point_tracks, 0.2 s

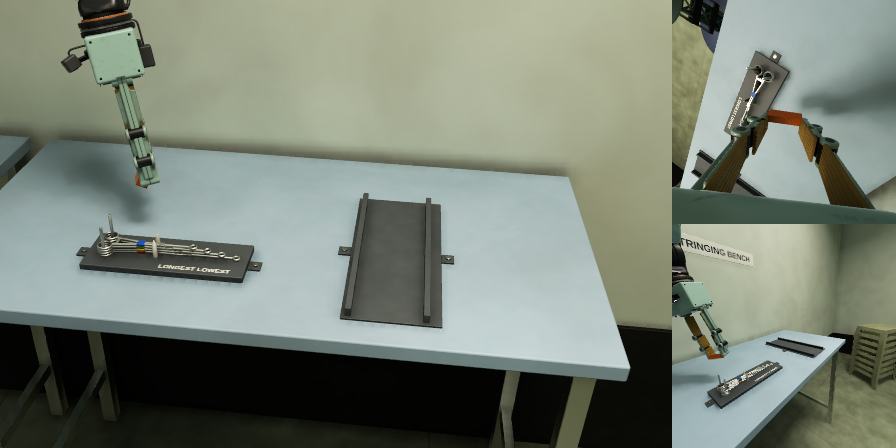R -338 -103 1341, 18 92 35, -28 -29 92, 61. Camera 746, 3 -85 -53
0: (126.9, 99.7, 1.299)
1: (146.4, 170.7, 1.304)
2: (144.3, 160.6, 1.378)

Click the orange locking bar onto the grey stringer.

0: (135.3, 102.6, 1.290)
1: (141.5, 175.4, 1.294)
2: (140.7, 166.1, 1.359)
